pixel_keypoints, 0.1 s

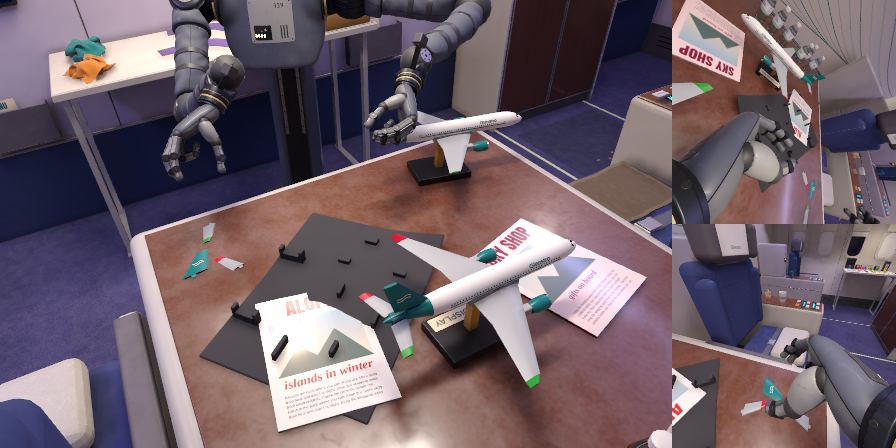R -277 -109 1007, 21 98 5, -90 22 -37, 71, tips 15 4 124, 24 90 126, 6 90 125, -10 40 66, -21 39 59. L 82 -200 1042, -83 50 -24, -56 -77 32, 16, tips 15 -31 124, 24 -62 125, 6 -62 126, -10 -40 66, -21 -39 59. Base. Camera 1444, -7 -78 -62

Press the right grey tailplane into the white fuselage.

R352331500385413499343424501t500500500i500500500m500500500r500500501l500500499 L582320500533347501543369499t500500501i501500500m501501500l500500500 B500500471
